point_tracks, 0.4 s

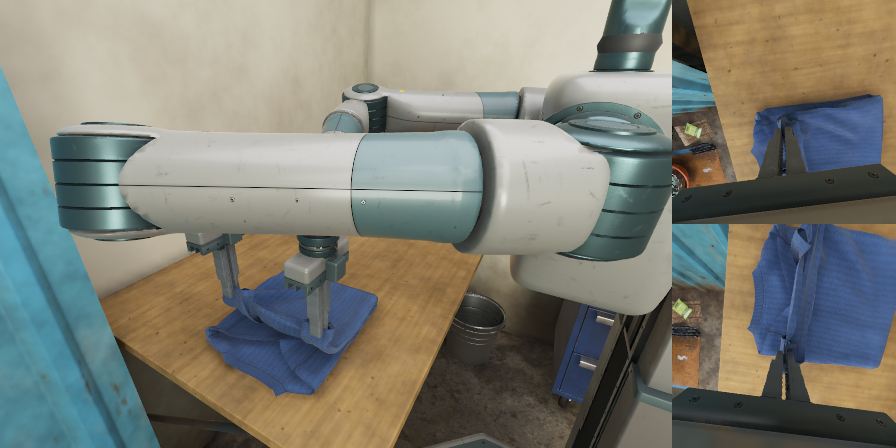R -32 191 648, -2 91 42, 52 -36 78, 6. L -227 142 760, 4 92 39, 52 -35 78, 6. Base. Camera 538, -1 -91 -41
0: (317.4, 271.2, 0.597)
1: (313.8, 330.4, 0.638)
2: (321.6, 322.2, 0.657)
10: (220.8, 238.5, 0.713)
11: (234.6, 285.5, 0.770)
12: (225.7, 291.5, 0.750)
base: (0.000, 0.000, 0.000)

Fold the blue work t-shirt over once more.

0: (311.6, 299.1, 0.600)
1: (308.1, 356.2, 0.640)
2: (315.8, 347.6, 0.660)
10: (217.5, 261.6, 0.718)
11: (230.6, 306.9, 0.774)
12: (222.2, 313.0, 0.755)
base: (0.000, 0.000, 0.001)
